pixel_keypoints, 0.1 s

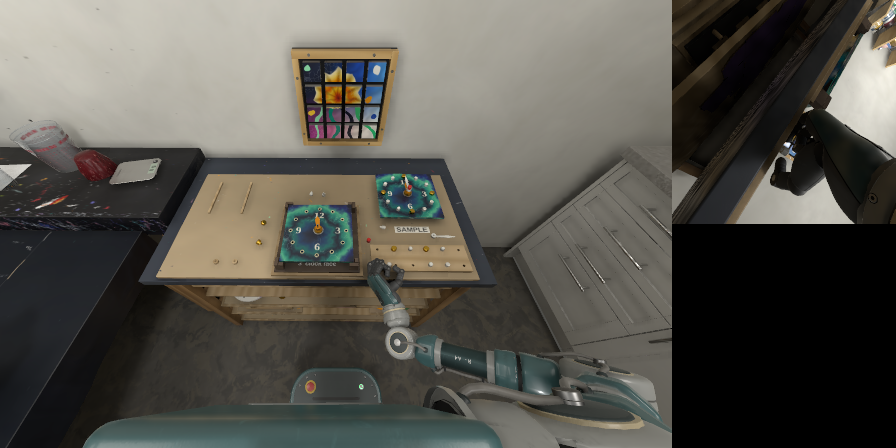R 163 114 680, 47 -73 49, -88 -38 28, 15, tips 18 26 107, 17 68 108, 7 44 74, -10 40 65, -21 39 60. Base. Head 0 54. Camera 1454, 0 -59 -81

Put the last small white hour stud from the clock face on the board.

R537607496560558494546549498t500500500i500499500m500500500r500500500l500500500
